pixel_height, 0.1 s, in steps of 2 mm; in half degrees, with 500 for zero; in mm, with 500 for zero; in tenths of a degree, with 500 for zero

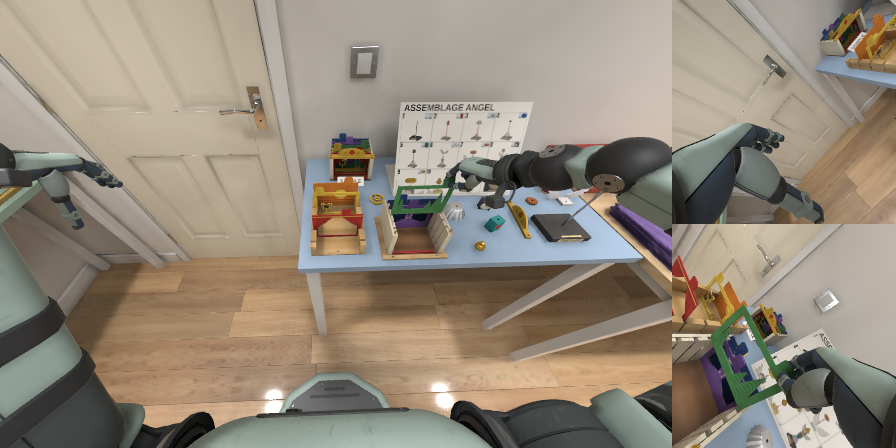R 287 363 410, -6 97 22, -40 -22 89, 0, tips 18 53 94, 18 62 107, 3 56 107, -8 27 57. L -413 271 277, 0 100 0, 3 0 -100, 81, tips 13 10 103, 18 -89 104, 3 -89 105, -11 -90 102. Base. Camera 1361, 0 77 64, 100 0 0

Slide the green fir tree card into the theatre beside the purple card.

R452192494t501512490i500493499m501495499r500500501 L096200545500500500500 B500500500
